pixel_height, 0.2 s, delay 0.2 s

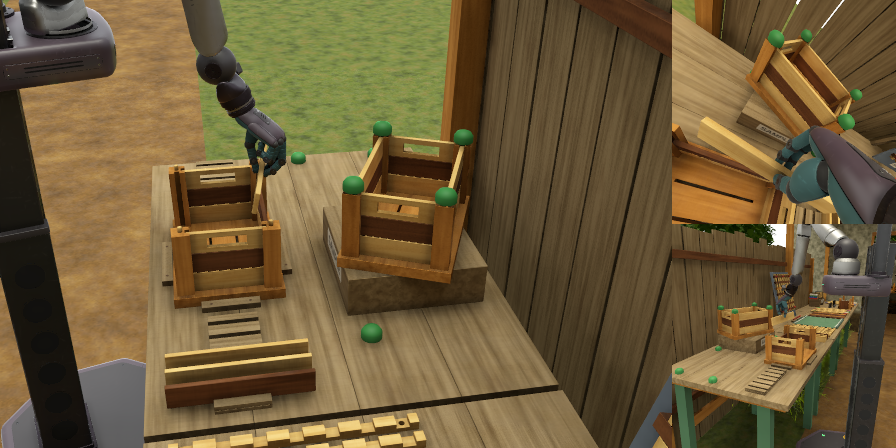R -148 728 1461, -17 98 -2, 98 17 -1, 5, tips 15 37 124, 24 57 125, 6 57 125, -10 42 56, -22 41 51. Base. Camera 977, 0 51 86, 100 -1 0

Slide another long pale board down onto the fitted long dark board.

R265166226501479502495t502519493i498490496m499492496r500500500l500500500 B500500500
